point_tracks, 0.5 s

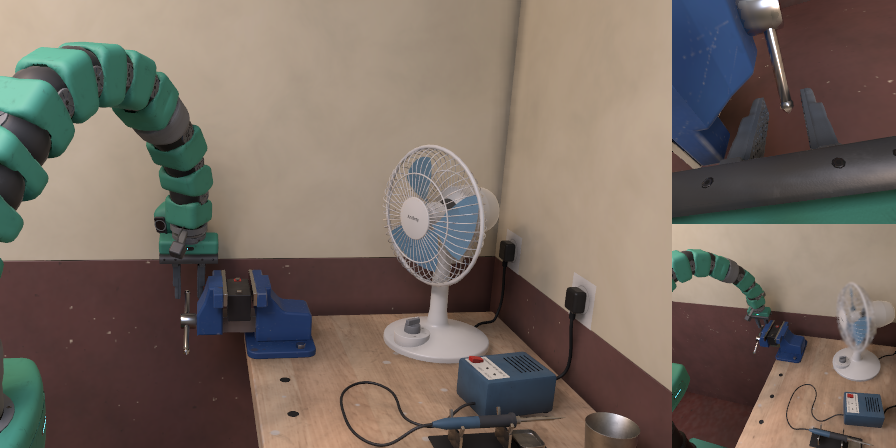R -293 134 1461, -8 91 40, -98 -1 -18, 32. Camera 1465, 4 -97 -25
0: (188.0, 236.0, 1.413)
1: (201.4, 290.3, 1.466)
2: (174.7, 290.5, 1.456)

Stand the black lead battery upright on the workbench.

0: (187.1, 224.3, 1.403)
1: (201.4, 280.3, 1.452)
2: (174.9, 279.1, 1.450)
